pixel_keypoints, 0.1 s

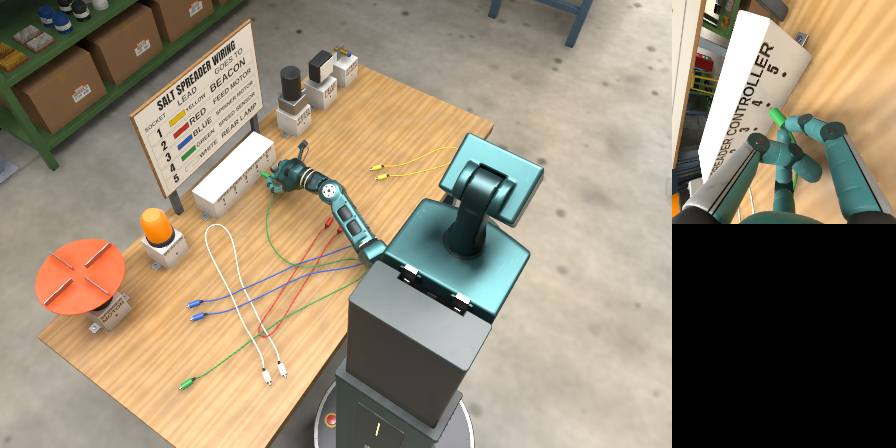R -191 -140 1640, -63 -2 77, 51 74 44, 17, tips 0 29 104, 9 5 151, -9 5 151. Base. Camera 1320, 0 -56 -83

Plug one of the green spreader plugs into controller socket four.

R457424501432423503436431499t500500500i492496495m510495495 B500500500
